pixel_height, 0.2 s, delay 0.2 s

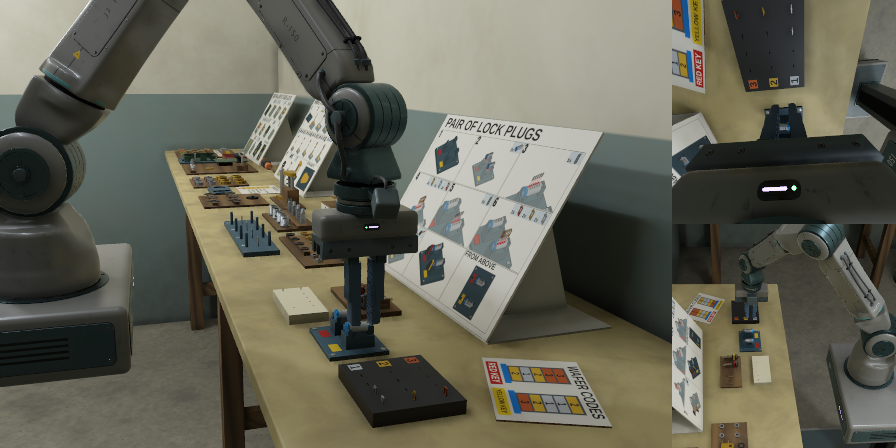R 33 264 725, 0 100 0, -96 0 -28, 12. Camera 331, 0 22 98, 100 0 0

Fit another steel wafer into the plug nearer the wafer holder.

R374342064500500500500
